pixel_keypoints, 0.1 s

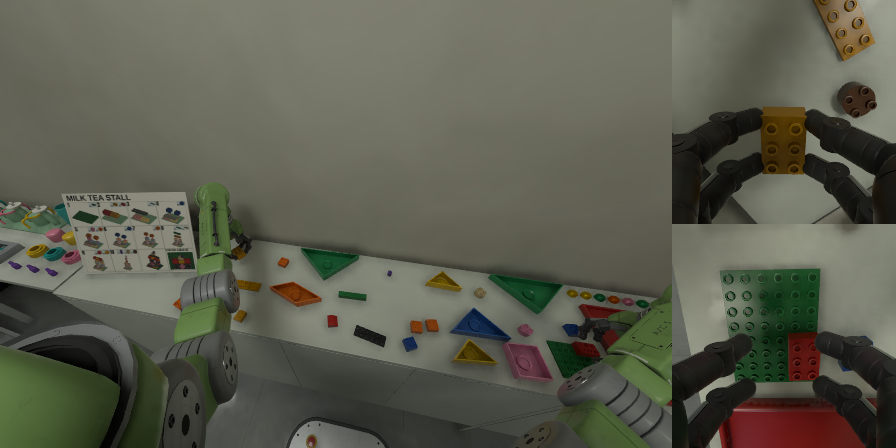R 693 329 600, 1 71 70, 15 -69 70, 43, tips 18 -29 147, 18 30 147, -18 29 147, -18 -30 146. L -364 102 843, 0 72 70, -69 51 -52, 25, tips 18 20 146, 18 -21 146, -18 -21 146, -18 20 146. Base. Camera 733, 0 -72 -70

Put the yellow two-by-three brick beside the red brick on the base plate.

R802659500769707495751664504t500501499i500500499m500500500r500500500 L391505500398543505405536496t500473487i500537480m500537479r500464480 B500499500
